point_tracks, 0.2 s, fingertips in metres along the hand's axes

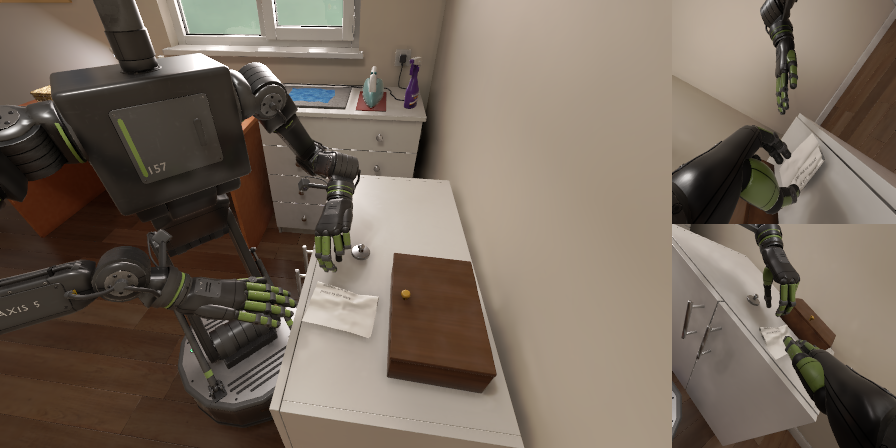R -184 183 579, 13 75 65, 97 -23 7, 29, tips 55 104 74, 26 143 97, 5 153 102, -18 145 98, -40 123 86. L -4 84 677, 17 95 26, 36 -30 88, 36, tips 15 -21 125, 24 -72 125, 6 -73 125, -10 -40 66, -21 -39 60. Camera 581, -1 -76 -65
0: (216.1, 278.9, 0.501)
1: (227.3, 321.0, 0.577)
2: (252.6, 314.6, 0.581)
3 thumb: (0.055, 0.104, 0.074)
4 index: (0.026, 0.143, 0.097)
5 middle: (0.005, 0.153, 0.102)
6 ring: (-0.018, 0.145, 0.098)
7 little: (-0.040, 0.123, 0.086)
10: (323.9, 209.2, 0.646)
11: (337.7, 255.4, 0.702)
12: (328.5, 265.7, 0.653)
13 thumb: (0.015, -0.021, 0.125)
14 index: (0.024, -0.072, 0.125)
15 middle: (0.006, -0.073, 0.125)
16 ring: (-0.010, -0.040, 0.066)
17 little: (-0.021, -0.039, 0.060)

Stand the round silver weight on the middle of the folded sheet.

0: (199.4, 276.7, 0.487)
1: (212.8, 319.9, 0.564)
2: (238.8, 313.4, 0.568)
3 thumb: (0.056, 0.104, 0.075)
6 ring: (-0.017, 0.144, 0.098)
10: (335.5, 196.2, 0.664)
11: (349.4, 238.9, 0.731)
12: (338.3, 249.9, 0.687)
13 thumb: (0.015, -0.021, 0.124)
